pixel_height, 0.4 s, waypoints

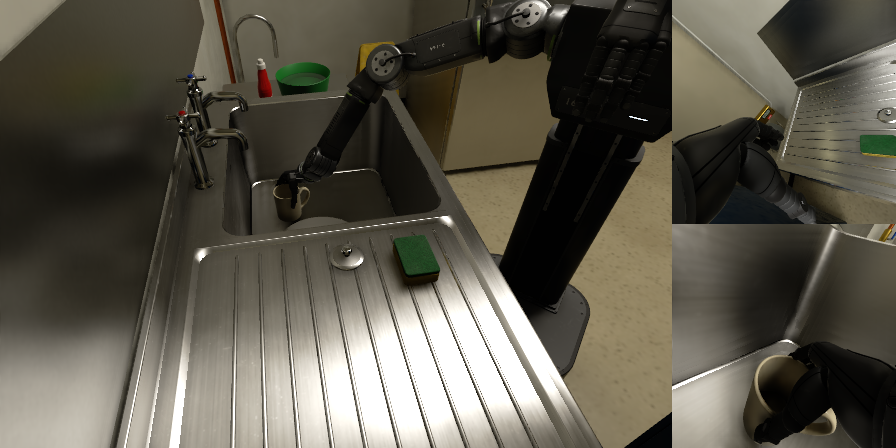R -174 802 959, -31 94 -16, -54 -3 84, 79, tips 13 -6 104, 18 90 104, 4 81 106, -11 81 102, -24 81 89. L 306 237 469, 0 100 0, 59 0 81, 81, tips 13 10 103, 18 -89 104, 3 -90 105, -11 -90 102, -24 -88 86. Camera 882, -2 69 72, 100 3 0

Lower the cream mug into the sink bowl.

R285197074500500500485t500512502i500489503m500491499r500500500l500501500 L593091644500500500500
